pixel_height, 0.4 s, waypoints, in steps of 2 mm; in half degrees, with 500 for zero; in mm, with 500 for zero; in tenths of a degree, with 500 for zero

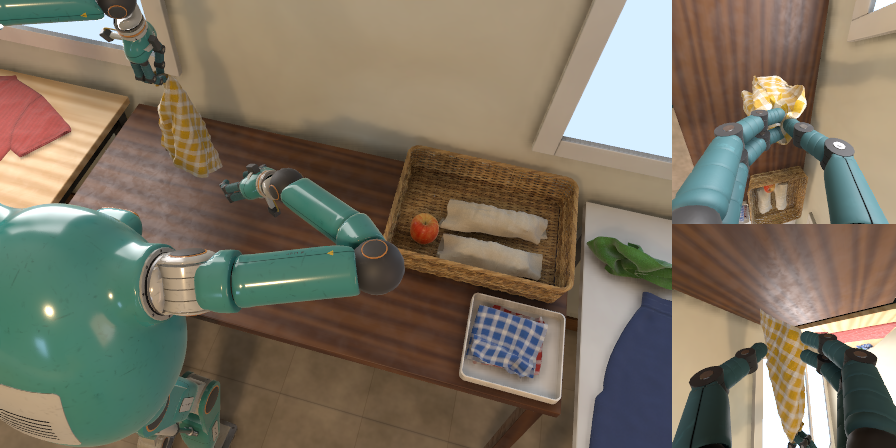R -214 1054 876, -55 62 56, -71 0 -70, 36, tips 0 -27 145, 12 26 147, -12 26 147. L -383 861 1023, 6 97 25, 27 -26 93, 0, tips 0 8 146, 12 -7 146, -12 -5 147. Base. Camera 2050, 1 81 58, 100 -2 0

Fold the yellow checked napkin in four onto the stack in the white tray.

R228188483512510511501t500500500i500500500m500500500 L157073594t500493497i500505498m500506497 B500500500
